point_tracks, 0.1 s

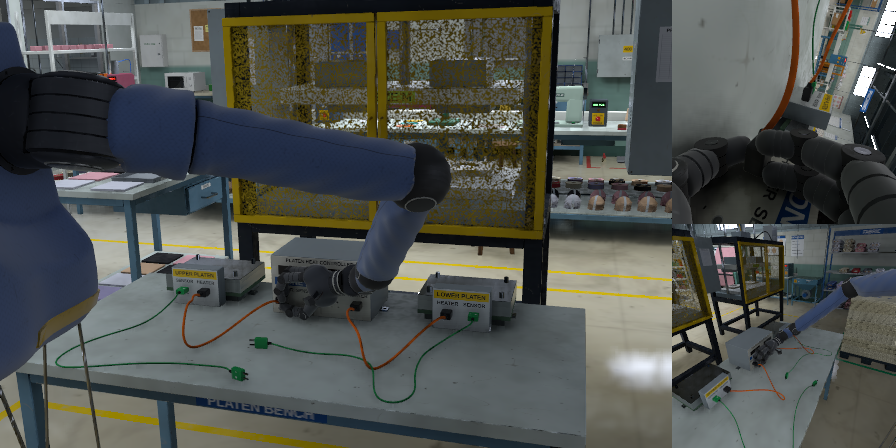R -146 177 1903, -81 18 55, -36 -90 -24, 8, tips 0 -40 174, 15 -13 156, -15 -7 160. Base. Camera 700, -3 -97 -24
0: (315.6, 285.4, 1.837)
1: (280.5, 296.2, 1.907)
2: (276.4, 286.7, 1.900)
3: (0.000, -0.040, 0.174)
4: (0.015, -0.013, 0.156)
5: (-0.015, -0.007, 0.160)
base: (0.000, 0.000, 0.000)

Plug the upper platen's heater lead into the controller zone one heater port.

0: (316.5, 283.7, 1.846)
1: (281.0, 292.9, 1.915)
2: (278.1, 286.2, 1.910)
3: (0.000, -0.028, 0.171)
4: (0.015, -0.012, 0.159)
5: (-0.015, -0.016, 0.156)
